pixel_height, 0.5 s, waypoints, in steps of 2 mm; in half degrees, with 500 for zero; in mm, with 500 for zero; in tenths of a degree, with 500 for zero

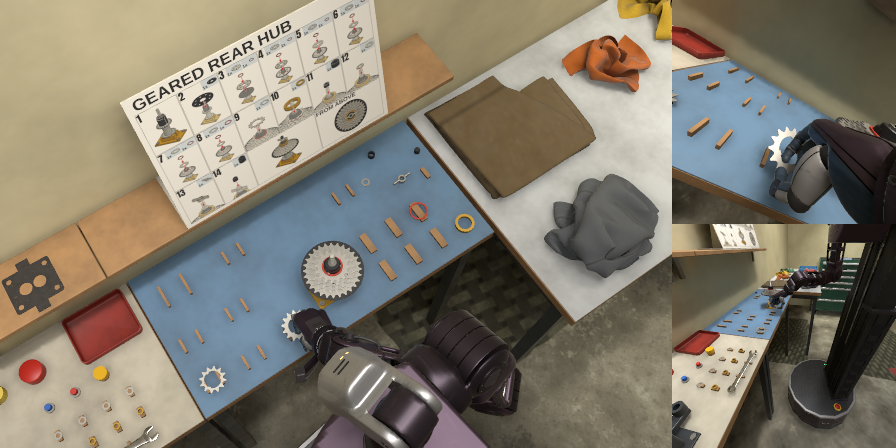R -81 1422 374, -22 98 -1, -42 -8 91, 2, tips 15 28 90, 16 47 91, 5 38 53, -8 34 48, -18 34 44. Base. Camera 2256, -1 92 40, 100 1 0

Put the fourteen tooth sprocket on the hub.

R307307473505460494498t501510495i501493497m500500500r499501498l500501499 B500500500
